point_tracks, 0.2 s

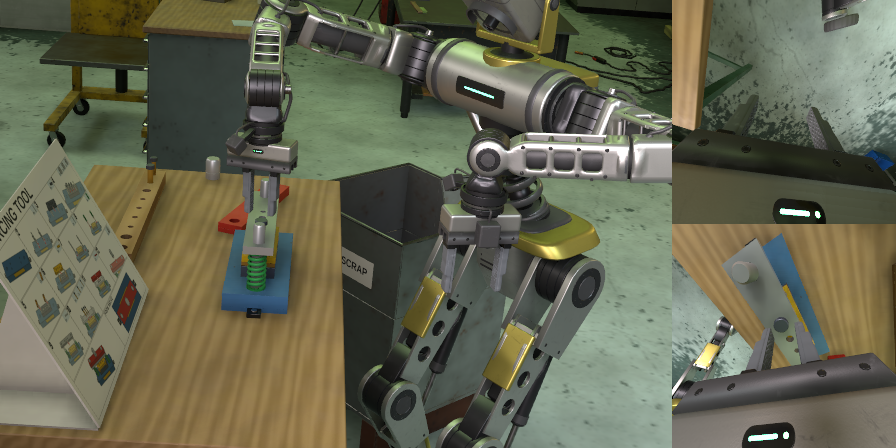R -129 -30 1834, -6 93 37, -97 -15 21, 30. L 206 89 1627, -8 92 38, 97 -1 23, 68. Base. Camera 833, 7 -92 -38
0: (262.0, 138.6, 1.789)
1: (273.5, 207.6, 1.829)
2: (245.6, 203.3, 1.839)
10: (480.8, 208.5, 1.581)
11: (497.8, 280.9, 1.637)
12: (442.9, 282.3, 1.617)
base: (0.000, 0.000, 0.000)

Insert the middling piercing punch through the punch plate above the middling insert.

0: (251.8, 123.0, 1.811)
1: (263.5, 191.5, 1.851)
2: (235.9, 187.4, 1.861)
10: (480.8, 208.4, 1.582)
11: (497.8, 280.8, 1.637)
12: (442.9, 282.2, 1.617)
